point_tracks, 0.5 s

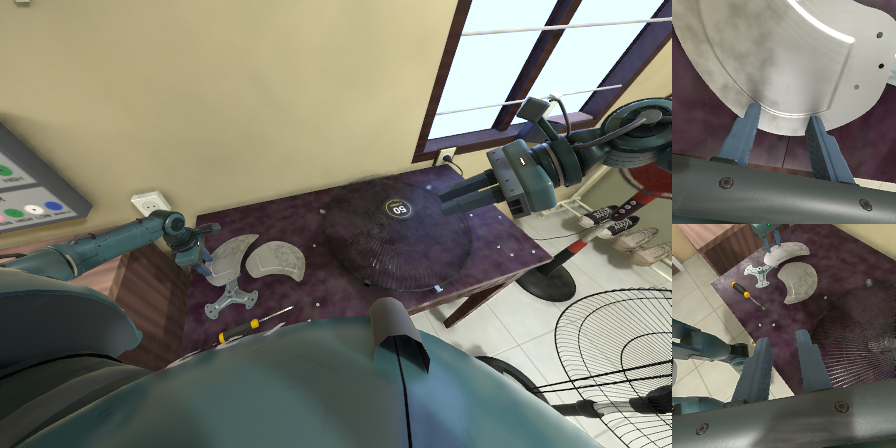R 190 -38 384, -75 31 58, 20 -73 65, 24. L -408 132 723, 6 65 76, 28 72 -64, 44. Base. Head 11 49. Camera 1395, 0 -66 -75
0: (537.4, 168.7, 0.314)
1: (449.0, 209.7, 0.369)
2: (445.7, 192.3, 0.398)
10: (185.6, 242.6, 0.632)
11: (205.9, 273.2, 0.702)
12: (207.6, 256.5, 0.743)
base: (0.000, 0.000, 0.000)
head: (0.200, 0.850)

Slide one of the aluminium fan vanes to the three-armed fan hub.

0: (537.3, 168.6, 0.314)
1: (448.9, 209.6, 0.370)
2: (445.6, 192.2, 0.398)
10: (184.8, 240.5, 0.624)
11: (205.6, 271.6, 0.695)
12: (207.4, 254.8, 0.736)
head: (0.201, 0.847)
